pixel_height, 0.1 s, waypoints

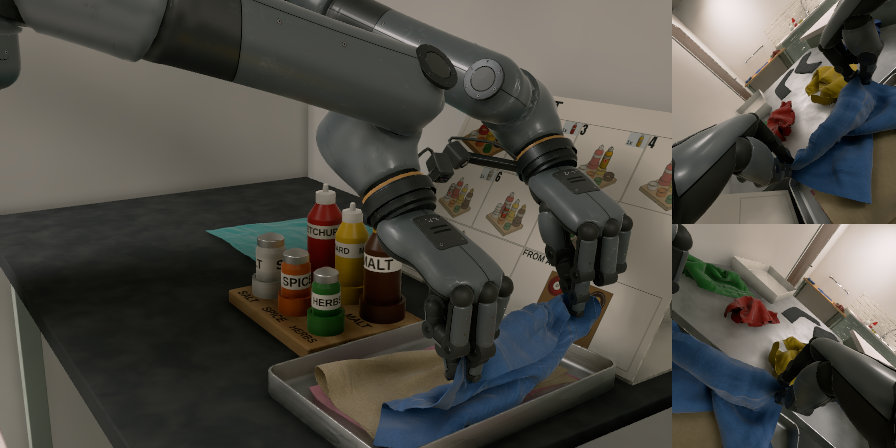R 113 300 599, 4 100 -6, 61 -7 -79, 0, tips 14 38 123, 24 49 124, 6 44 68, -13 40 60. L 249 291 732, 10 99 -12, -42 15 89, 0, tips 13 -41 124, 24 -50 125, 6 -45 64, -14 -43 56. Base. Camera 390, 0 28 96, 100 -1 0

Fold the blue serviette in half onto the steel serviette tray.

R461336117501500501500t505517494i499484493m500500497r500501497 L583280121500502500501t506482494i499516492m500500500r500501501 B500500500
